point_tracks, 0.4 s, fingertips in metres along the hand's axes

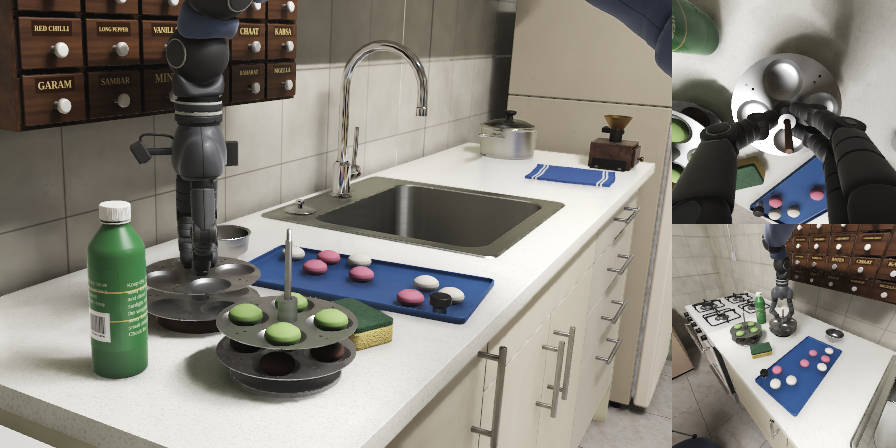R -180 42 1031, -3 97 26, -25 -26 93, 11, tips 0 -17 176, 15 17 178, -15 17 178. Camera 1307, 4 -97 -25
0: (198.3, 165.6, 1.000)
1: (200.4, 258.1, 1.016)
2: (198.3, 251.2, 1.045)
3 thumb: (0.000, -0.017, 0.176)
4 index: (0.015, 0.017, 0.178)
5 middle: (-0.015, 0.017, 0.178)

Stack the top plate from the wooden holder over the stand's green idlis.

0: (198.2, 141.3, 0.992)
1: (199.9, 233.7, 1.013)
2: (198.6, 229.7, 1.032)
3 thumb: (0.000, -0.008, 0.172)
4 index: (0.015, 0.007, 0.175)
5 middle: (-0.015, 0.008, 0.175)
